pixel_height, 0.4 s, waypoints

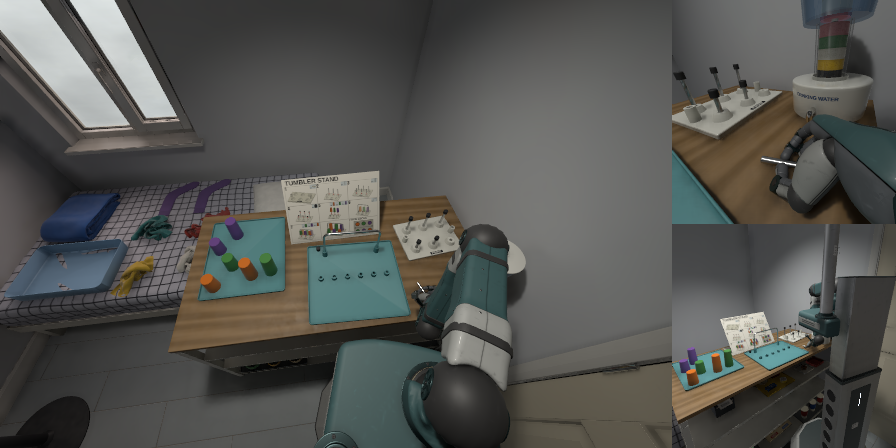R 352 962 399, -24 71 67, 94 -1 34, 0, tips 17 36 105, 19 56 107, 7 45 61. Base. Camera 959, 0 79 61, 100 0 0

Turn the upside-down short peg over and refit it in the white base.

R420288000501501501501t500503499i500496499m500500502 B500500500
